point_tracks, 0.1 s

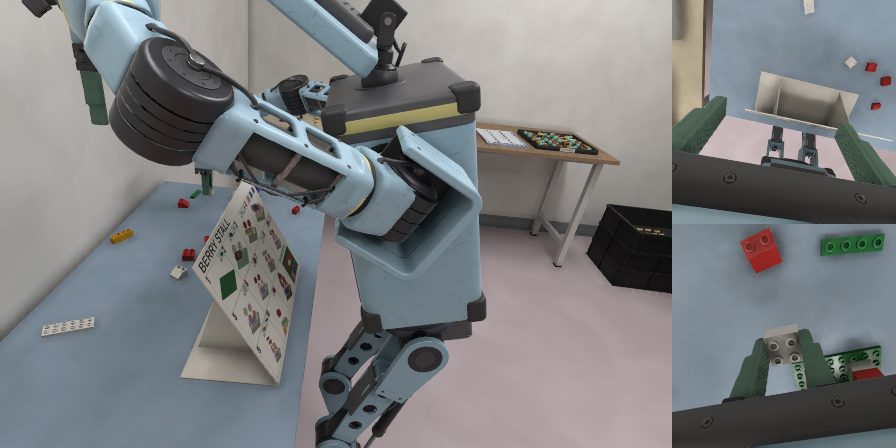R -431 -118 1425, -11 88 47, 0 -47 88, 30. L -332 -180 650, -9 88 47, 1 -47 88, 110. Base. Camera 681, 9 -88 -47
0: (205.3, 153.8, 1.368)
1: (204.6, 190.9, 1.402)
2: (208.5, 184.8, 1.447)
10: (105.3, 18.7, 0.593)
11: (136.2, 96.3, 0.707)
12: (96.5, 115.9, 0.593)
base: (0.000, 0.000, 0.000)

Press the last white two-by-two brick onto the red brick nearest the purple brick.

0: (215.3, 144.0, 1.380)
1: (215.6, 179.3, 1.427)
2: (217.0, 177.0, 1.445)
10: (105.8, 18.4, 0.593)
11: (136.6, 95.9, 0.707)
12: (96.9, 115.5, 0.593)
